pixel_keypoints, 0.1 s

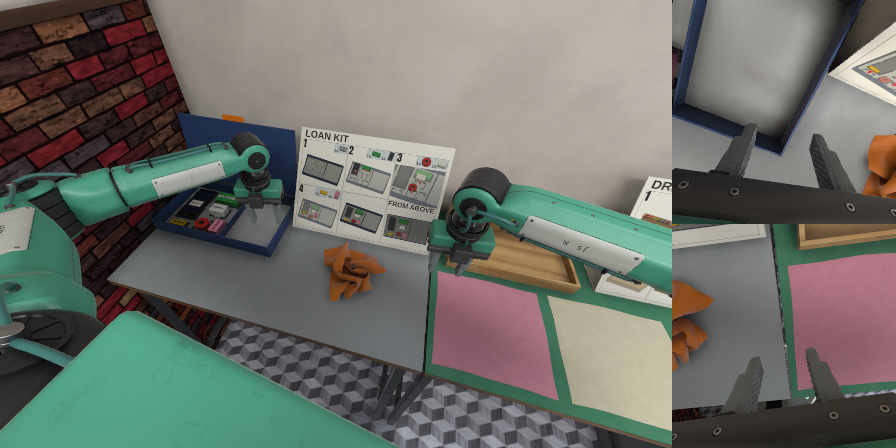R 237 95 611, 1 68 73, 98 15 -15, 46. L -193 -16 779, 0 69 72, 100 4 -3, 57. Base. Head 24 46. Camera 659, 0 -69 -73

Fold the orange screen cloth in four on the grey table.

R610502538580552533610560533 L431441492451495487425489498 B500500500
